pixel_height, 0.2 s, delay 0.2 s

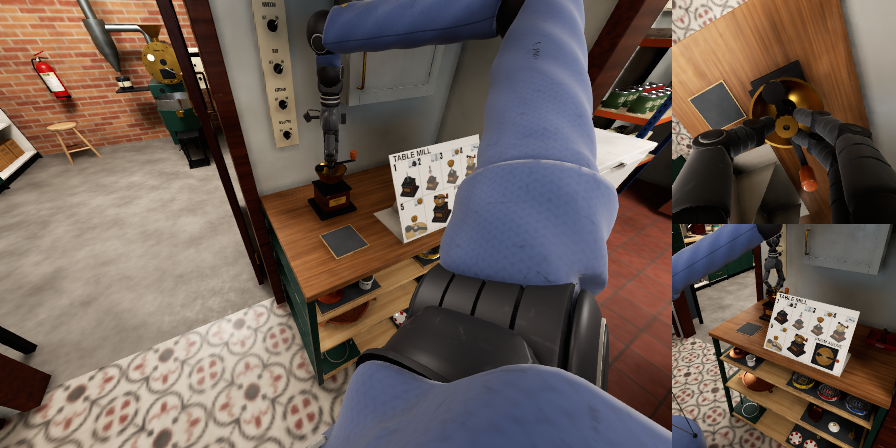R -19 360 788, -1 100 0, 2 0 100, 20, tips 0 -22 175, 15 21 178, -15 21 178. Base. Head -46 40. Camera 576, 0 65 76, 100 0 0

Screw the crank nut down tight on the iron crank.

R330158216499490500503t500498500i500502500m500502500 B500500500
